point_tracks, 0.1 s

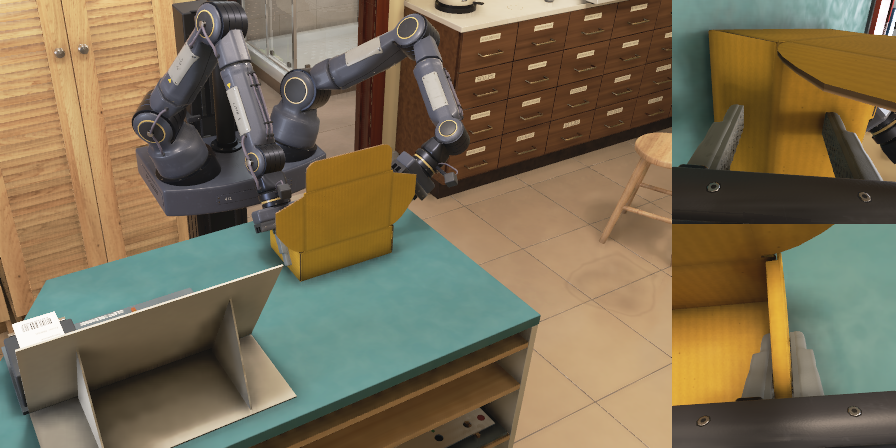R -97 76 1677, 26 97 3, -88 25 -41, 9. L 106 -41 1742, -71 70 0, -51 -52 -68, 62. Base. Camera 1884, 2 -84 -54
0: (276.1, 204.8, 1.674)
1: (296.5, 256.2, 1.683)
2: (284.4, 259.8, 1.671)
10: (419.2, 167.6, 1.743)
11: (373.0, 195.0, 1.714)
12: (390.1, 214.4, 1.770)
base: (0.000, 0.000, 0.000)

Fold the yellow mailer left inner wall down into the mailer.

0: (276.1, 206.8, 1.676)
1: (295.6, 258.4, 1.684)
2: (284.5, 261.5, 1.673)
10: (406.7, 164.5, 1.719)
11: (364.0, 200.9, 1.710)
12: (385.2, 213.8, 1.762)
